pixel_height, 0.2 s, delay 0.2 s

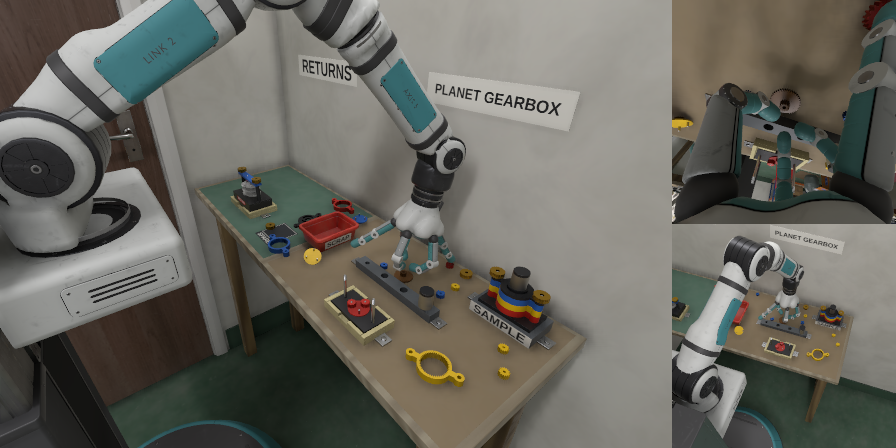R 138 475 637, -21 98 -7, 1 -7 -100, 26, tips 0 -21 133, 112 -36 130, 12 17 133, -12 17 133, -111 -36 131. Base. Camera 511, -1 50 86, 100 2 0

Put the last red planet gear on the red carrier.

R404267028500500501501t500500500i502500498m501500500r500500500l498499498 B500500500
